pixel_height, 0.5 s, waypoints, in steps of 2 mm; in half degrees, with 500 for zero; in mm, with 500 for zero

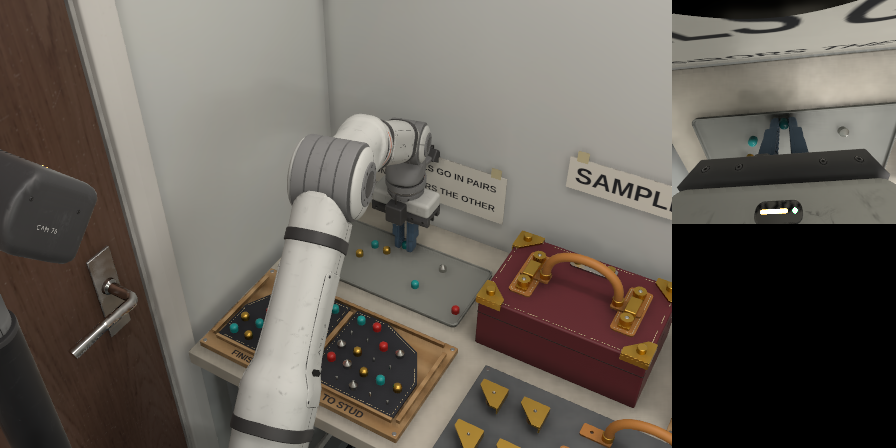R 77 1032 1141, 0 100 0, 84 0 -54, 13. Camera 1849, -3 65 76, 100 5 0

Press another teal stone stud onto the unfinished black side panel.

R403234423500500501487
